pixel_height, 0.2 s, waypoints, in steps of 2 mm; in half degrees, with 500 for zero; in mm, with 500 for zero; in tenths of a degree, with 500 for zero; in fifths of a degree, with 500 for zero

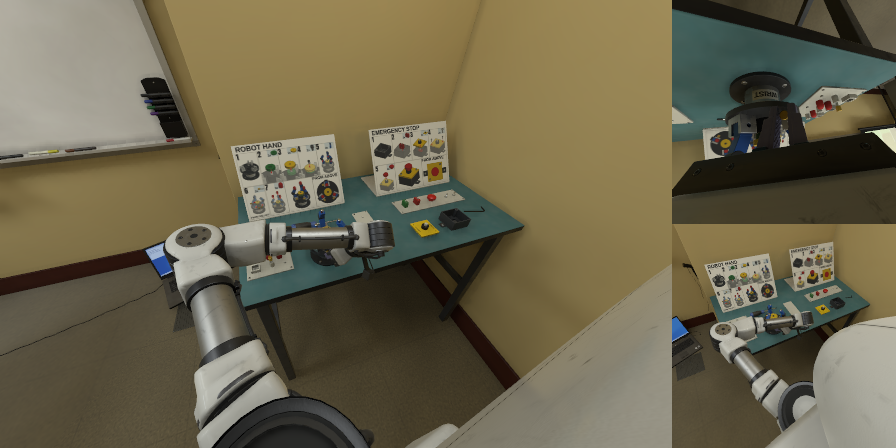R -15 524 468, -51 74 44, -66 -1 -75, 11. Base. Head -26 41. Camera 1452, 0 65 76, 100 0 0

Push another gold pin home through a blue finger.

R329253463500499501489 B500500500 E501500
